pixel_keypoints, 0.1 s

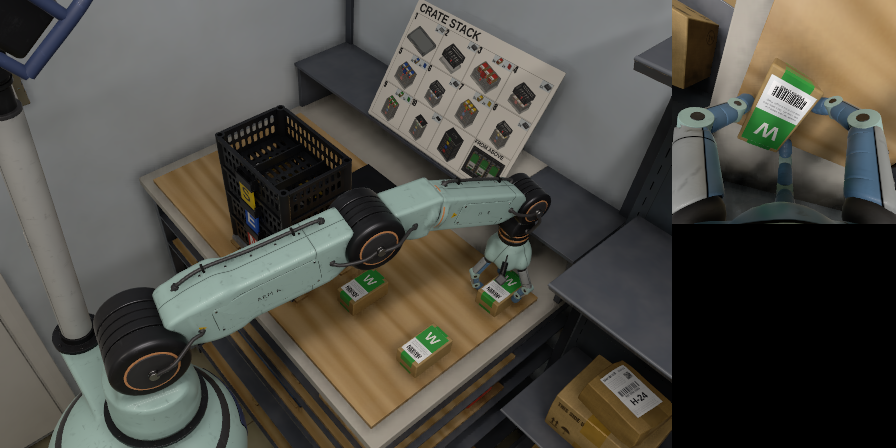R 350 128 1330, 1 70 72, -62 -56 55, 68, tips 0 -45 146, 34 22 146, -34 22 146. Base. Camera 1091, 0 -70 -71

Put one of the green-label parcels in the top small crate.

R672522491674594495648565487t500517497i490489497m510489497 B500500500
